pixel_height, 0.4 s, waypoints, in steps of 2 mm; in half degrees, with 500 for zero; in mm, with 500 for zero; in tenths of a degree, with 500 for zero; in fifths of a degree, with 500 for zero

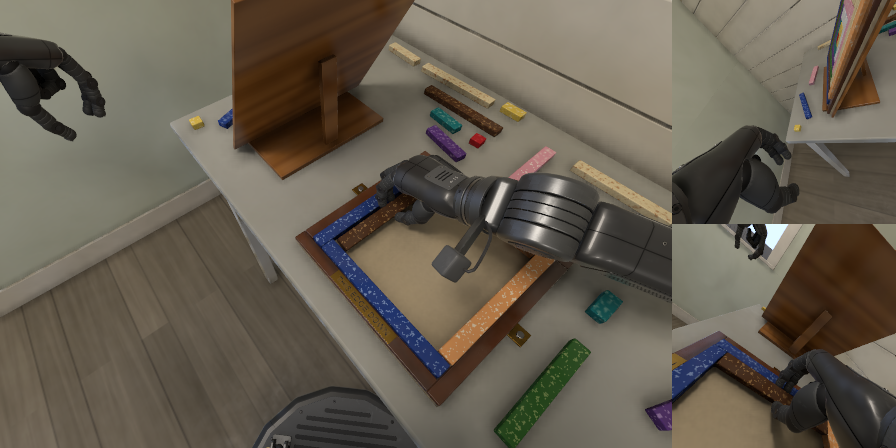R 85 411 294, -22 94 26, -58 -34 74, 18, tips 15 30 124, 23 64 125, 6 64 125, -10 43 56, -22 42 51. L -360 286 361, 0 100 1, -28 1 -96, 34, tips 15 -22 125, 24 -72 126, 6 -72 126, -10 -40 66, -21 -38 59. Base. Head 6 47. Camera 1240, -1 84 54, 100 2 0

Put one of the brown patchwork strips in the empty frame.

R393207413501500498485t501510497i499496499m500495498r500500500l501500500 L078118477t500500500i500500500r500500500l501500499 B500500500
